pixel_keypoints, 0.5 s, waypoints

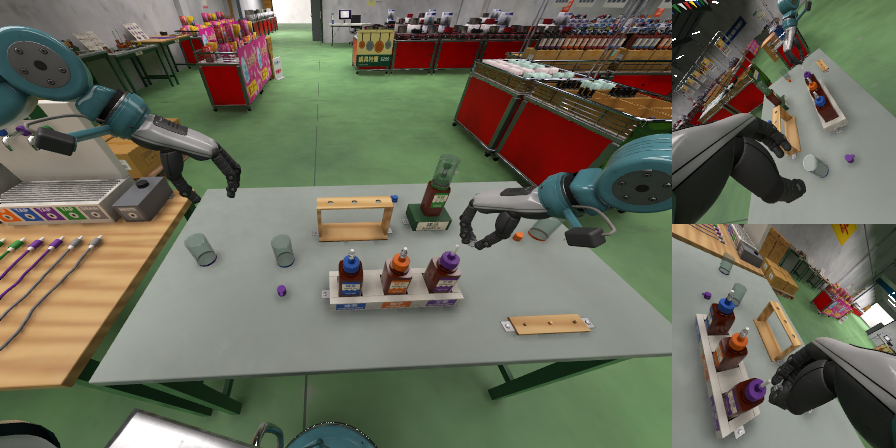R 270 30 437, 0 72 70, -57 -57 59, 5, tips 15 35 125, 24 56 126, 7 55 126. L -227 -58 413, 0 71 70, -92 27 -28, 44, tips 15 -17 124, 24 -77 125, 7 -76 125. Base. Head 12 45. Camera 1341, 0 -71 -70

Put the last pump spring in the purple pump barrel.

R655445524630523527620515517t500504499i499498499m499497499 L345352498356458497397445501t500500500i500500500m500499500 B500500500
